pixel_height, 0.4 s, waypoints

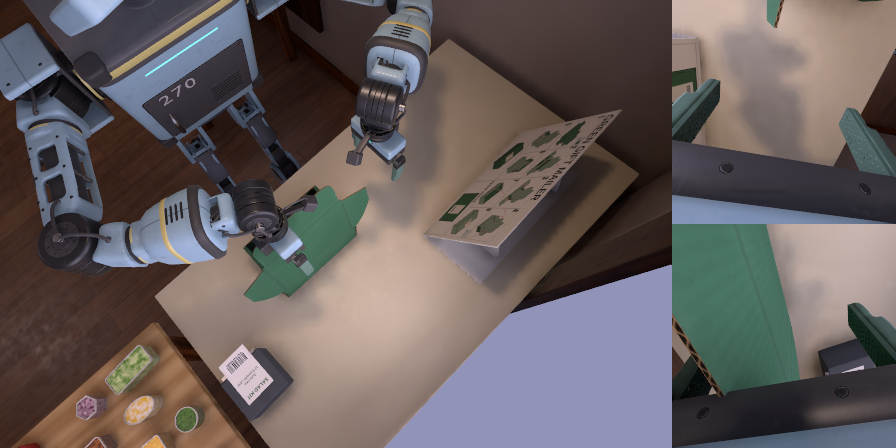R -168 820 215, 10 99 -11, 66 -15 -74, 110. L 22 808 421, -1 100 0, -67 0 74, 110. Base. Camera 1049, -8 95 31, 100 9 0

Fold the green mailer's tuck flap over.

R289250188476500479500 L376158240500500501500 B500500500
